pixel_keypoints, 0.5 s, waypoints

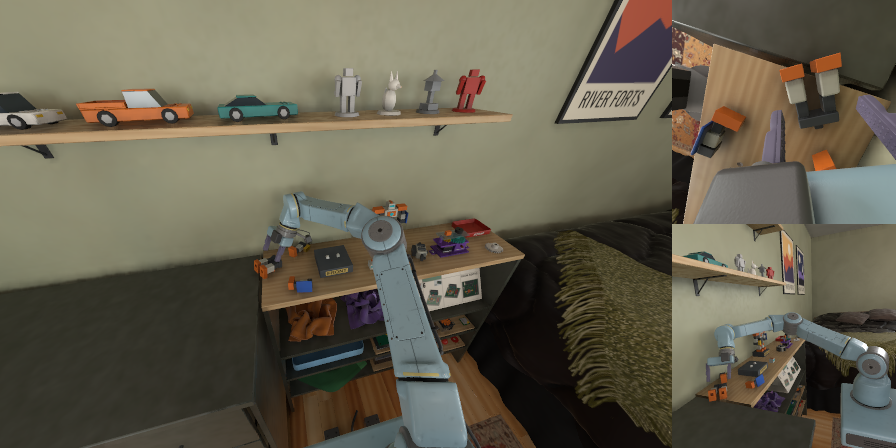R -203 115 774, -37 91 18, -68 -40 61, 72. Base. Camera 587, 0 -84 -55

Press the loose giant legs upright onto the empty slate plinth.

R450508504446565504432546504
